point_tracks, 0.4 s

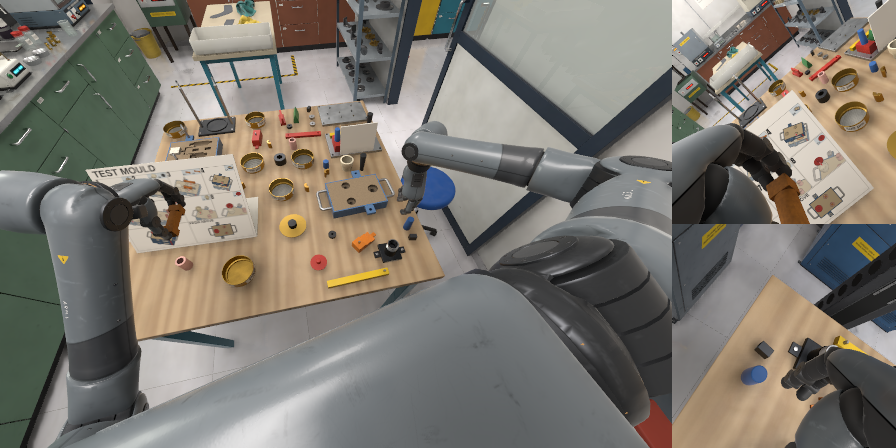R 237 -103 762, -10 6 99, 1 100 -6, 96, tips 17 -13 122, 29 106 123, 6 107 125, -13 40 67. L -364 -16 494, 0 52 86, 12 85 -51, 68, tips 17 -2 124, 27 -86 125, 6 -86 124, -13 -42 57. Base. Head -22 58. Camera 1591, 0 -52 -85
0: (421.7, 184.5, 0.643)
1: (404.3, 175.8, 0.765)
2: (405.2, 209.6, 0.758)
3: (0.017, -0.013, 0.122)
4: (0.029, 0.106, 0.123)
5: (0.006, 0.107, 0.125)
6: (-0.013, 0.040, 0.067)
10: (126.3, 178.4, 0.391)
11: (164.4, 233.3, 0.471)
12: (174.8, 200.1, 0.516)
13: (0.017, -0.002, 0.124)
14: (0.027, -0.086, 0.125)
15: (0.006, -0.086, 0.124)
16: (-0.013, -0.042, 0.057)
base: (0.000, 0.000, 0.000)
head: (-0.380, 1.020)

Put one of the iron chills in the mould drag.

0: (435.1, 187.0, 0.613)
1: (415.3, 190.3, 0.745)
2: (420.8, 222.7, 0.703)
4: (0.029, 0.106, 0.124)
10: (126.2, 178.3, 0.391)
11: (165.3, 230.2, 0.475)
12: (173.9, 202.6, 0.512)
13: (0.017, -0.013, 0.124)
14: (0.027, -0.081, 0.125)
15: (0.006, -0.080, 0.123)
16: (-0.013, -0.041, 0.058)
